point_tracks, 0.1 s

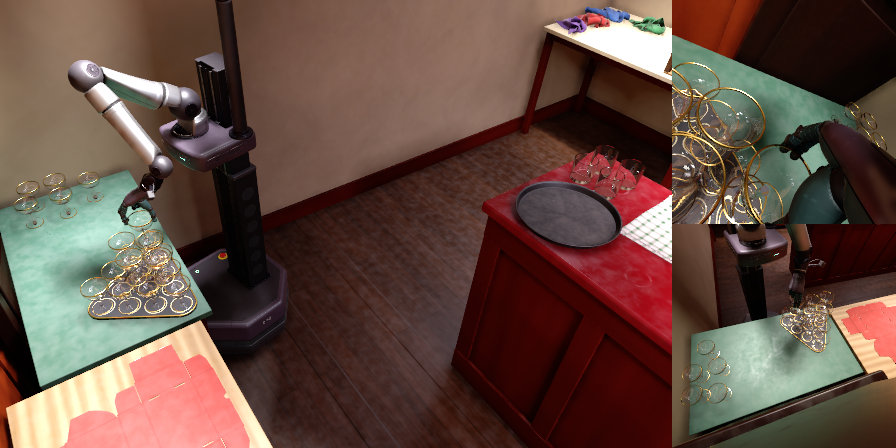R -689 -16 1892, 0 75 66, -100 6 -7, 81, tips 15 -1 125, 24 94 125, 6 95 125, -10 42 56, -22 42 51. Base. Camera 1483, 0 -75 -66
0: (130.6, 191.7, 1.812)
1: (153.7, 217.7, 1.895)
2: (124.4, 219.4, 1.888)
3: (0.015, -0.001, 0.125)
4: (0.024, 0.094, 0.125)
5: (0.006, 0.095, 0.125)
6: (-0.010, 0.042, 0.056)
7: (-0.022, 0.042, 0.051)
base: (0.000, 0.000, 0.000)

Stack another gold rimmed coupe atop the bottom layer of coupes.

0: (130.4, 191.5, 1.814)
1: (151.4, 217.6, 1.896)
2: (126.5, 219.0, 1.890)
3: (0.016, 0.011, 0.126)
4: (0.024, 0.087, 0.126)
5: (0.006, 0.089, 0.125)
6: (-0.010, 0.042, 0.057)
7: (-0.021, 0.042, 0.051)
